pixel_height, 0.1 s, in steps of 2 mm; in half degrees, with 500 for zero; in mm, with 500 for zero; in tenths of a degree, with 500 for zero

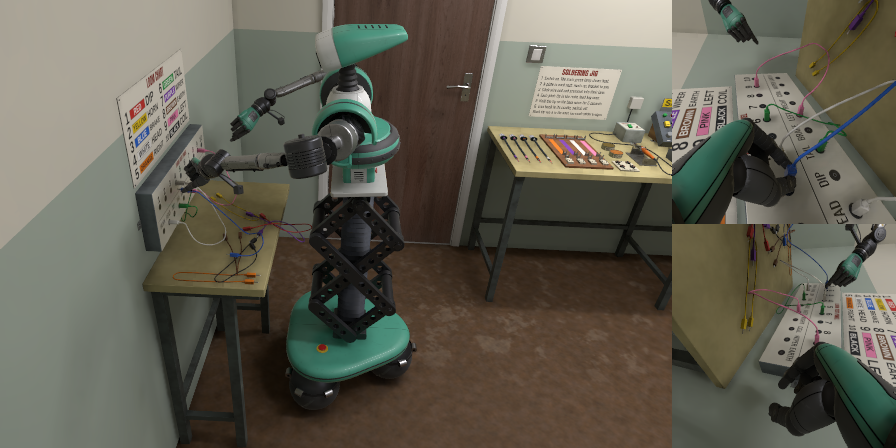R -385 789 1934, -75 66 2, -3 0 -100, 10, tips 15 29 124, 15 64 125, 7 44 74, -10 41 66, -22 39 59. L -441 755 1419, -74 67 2, -3 0 -100, 1, tips 13 -35 124, 16 -56 126, 6 -45 63, -10 -43 56, -22 -42 51. Base. Camera 1768, 2 52 85, 100 -4 0

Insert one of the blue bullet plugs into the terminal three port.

R233136490500500500500t500500500i500500500m499500500r500500499l500500500 L186187506500497499499t502485495i503516494m500500501r500500500l500500500 B500500500
